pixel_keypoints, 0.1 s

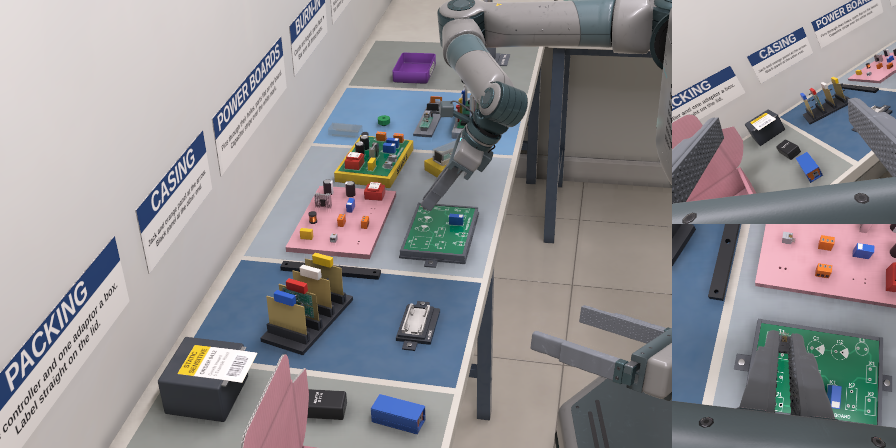R 187 -47 1938, -47 67 57, 25 -52 82, 11. L 311 141 1314, -76 -23 61, 64 -18 74, 128. Base. Camera 1871, -7 -85 -53

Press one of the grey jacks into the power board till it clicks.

R652420503618486506619479501 L812697500 B500500500
